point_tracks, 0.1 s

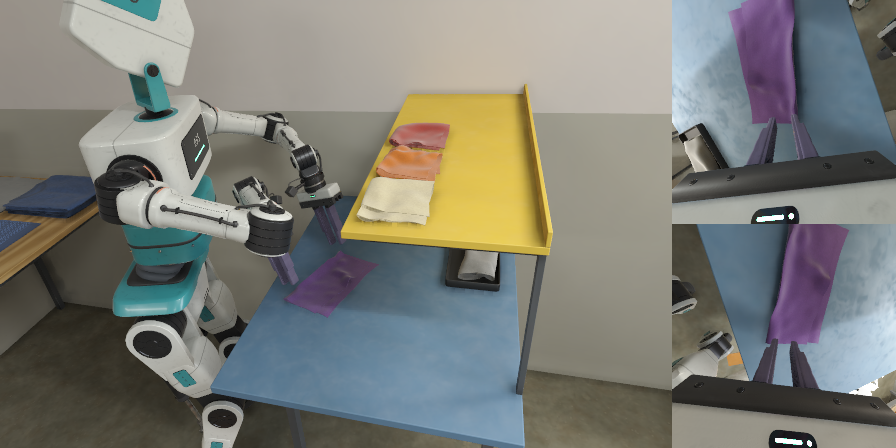R -124 145 1267, 36 88 32, 75 -7 -65, 22. L 2 45 1408, 35 89 30, -75 8 66, 28. Base. Camera 841, -9 -85 -52
0: (269.7, 238.6, 1.229)
1: (282.6, 277.9, 1.281)
2: (293.6, 277.9, 1.253)
10: (320.9, 201.7, 1.372)
11: (329.7, 238.8, 1.424)
12: (341.9, 237.9, 1.393)
base: (0.000, 0.000, 0.000)

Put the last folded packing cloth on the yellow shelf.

0: (277.1, 236.5, 1.211)
1: (284.7, 275.5, 1.275)
2: (303.8, 275.5, 1.239)
10: (321.5, 199.2, 1.360)
11: (326.5, 236.9, 1.418)
12: (343.7, 235.5, 1.383)
